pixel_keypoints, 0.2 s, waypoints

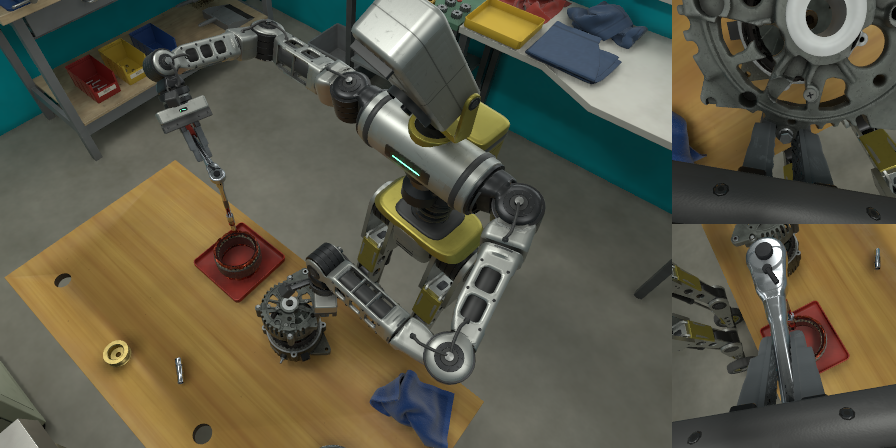R -307 -161 1091, 35 88 31, -84 45 -31, 13. L -27 195 1096, -3 58 82, -6 -82 57, 14. Base. Camera 1176, 0 -58 -82

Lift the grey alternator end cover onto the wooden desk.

R344320499372392497364396501 L487585478488616476489629483 B500500500
